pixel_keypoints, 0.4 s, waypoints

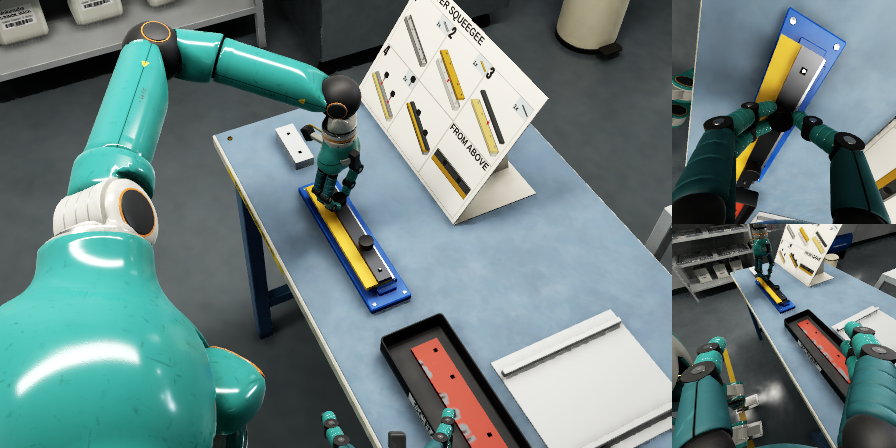R 65 247 932, 4 -40 91, 100 3 -4, 126, tips 0 -75 146, 12 74 147, -12 74 147. L 6 -53 1398, 0 65 76, 67 -57 48, 18, tips 0 17 145, 12 -16 147, -12 -20 146. Base. Camera 1120, 1 -63 -77

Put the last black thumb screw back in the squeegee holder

R554882500 L504386501510457494498455508t500489496i500507498m500511496 B500500500
